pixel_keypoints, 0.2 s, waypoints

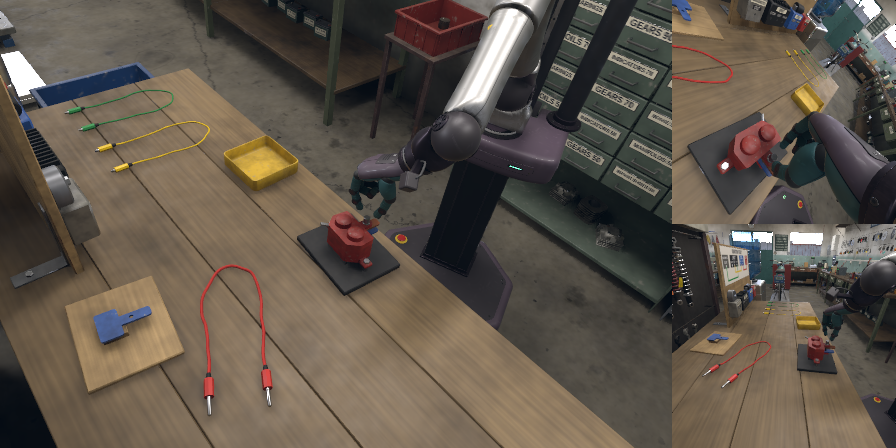R 63 -30 929, -9 70 71, -86 -41 30, 12, tips 15 28 124, 15 66 125, 6 44 75, -10 40 66, -21 39 59. Base. Camera 741, 9 -70 -71

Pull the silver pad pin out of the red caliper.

R539415517539492515521480516t500501500i500500500m500500500r500500500l500500500
